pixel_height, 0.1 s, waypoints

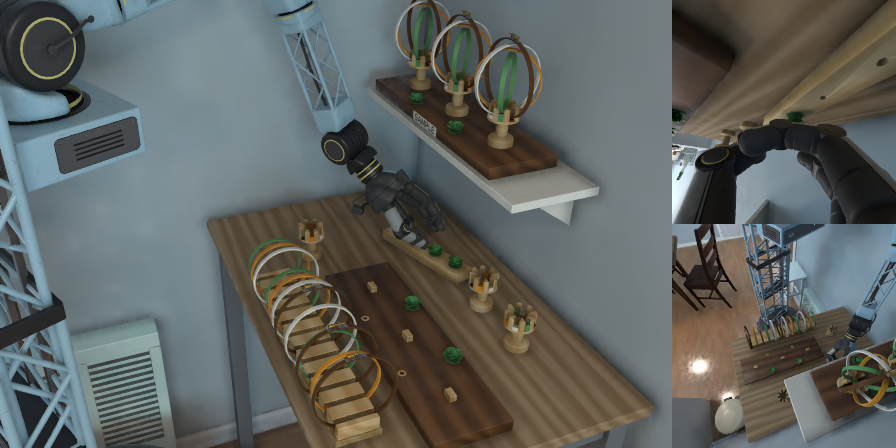R 196 871 1404, 64 70 -31, 41 3 91, 53, tips 0 -23 176, 30 -25 119, 0 54 177, -30 31 178. Base. Camera 949, 0 51 86, 100 0 0

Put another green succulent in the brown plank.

R423236075501501500501t500499500i500500500m500500500r500500500 B500500500
